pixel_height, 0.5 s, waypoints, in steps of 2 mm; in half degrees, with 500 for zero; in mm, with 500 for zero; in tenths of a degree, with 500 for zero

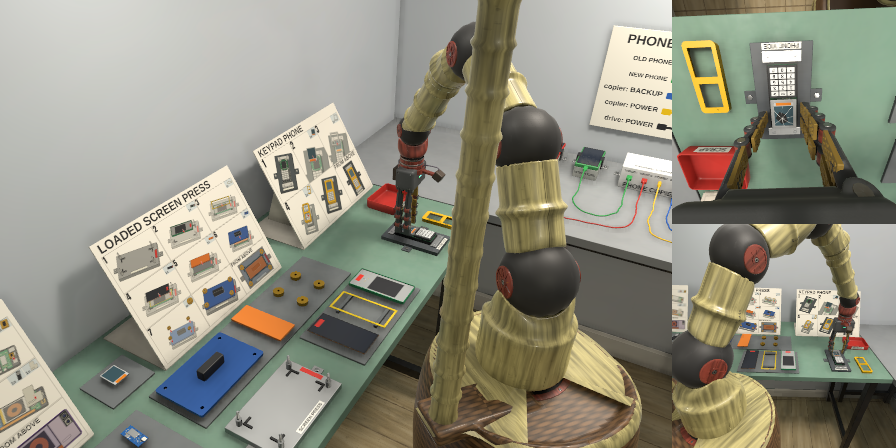R 199 848 1370, 1 100 0, -50 0 -87, 54. Base. Camera 1749, 0 53 85, 100 0 0

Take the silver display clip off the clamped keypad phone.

R407223448500500501479 B500500500
